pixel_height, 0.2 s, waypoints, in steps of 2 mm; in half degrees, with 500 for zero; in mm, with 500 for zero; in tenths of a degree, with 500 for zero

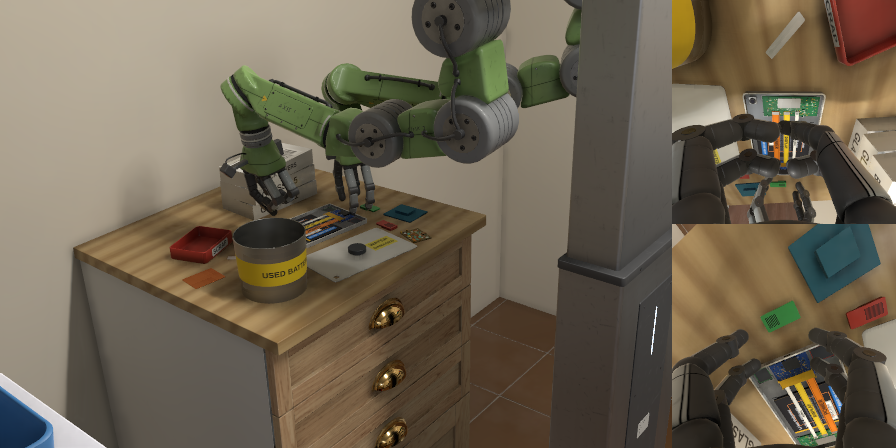R 1 701 1664, 4 100 2, 30 1 -96, 63, tips 19 -45 147, 18 34 147, -18 38 147, -18 -35 147. L -163 657 1528, 11 99 9, -64 0 77, 0, tips 0 0 147, 18 -11 108, -18 -11 108, -18 11 108. Base. Camera 1628, -2 41 91, 100 6 0

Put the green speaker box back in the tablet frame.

R355198464501510501482t500509500i500488500m500488500r500512500 L272209486t500500500i500499501m500500500r500500500 B500500500
